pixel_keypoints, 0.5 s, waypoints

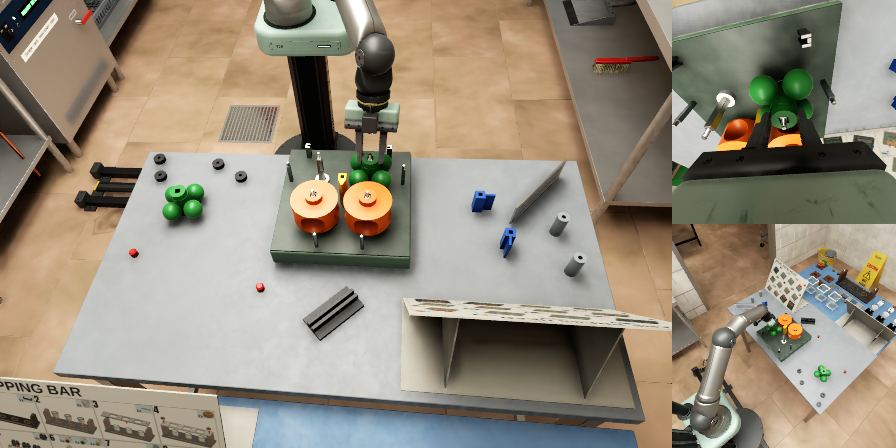R 77 -151 1029, 1 80 61, 98 11 -16, 37. Base. Camera 912, -7 -57 -82

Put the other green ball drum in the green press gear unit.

R534318495516392497551397493 B500500500
